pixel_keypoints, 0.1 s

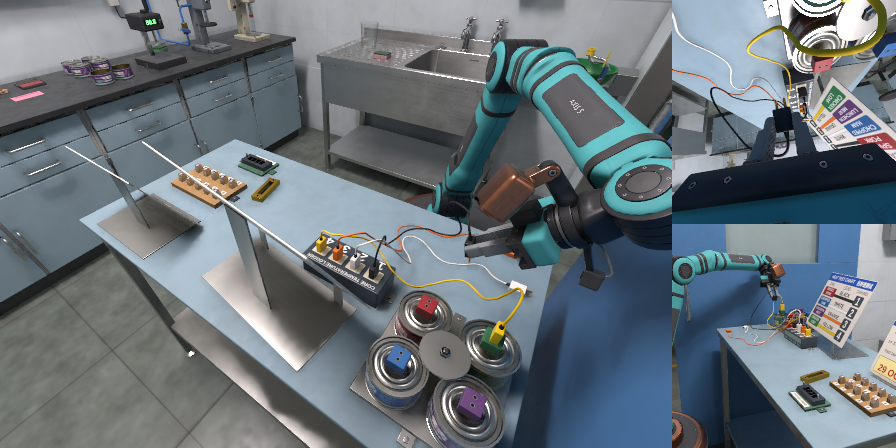R 240 36 526, -57 26 78, -57 56 -60, 24. Base. Camera 584, -2 -74 -67

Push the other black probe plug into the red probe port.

R702557465619551445616562471 B500500500
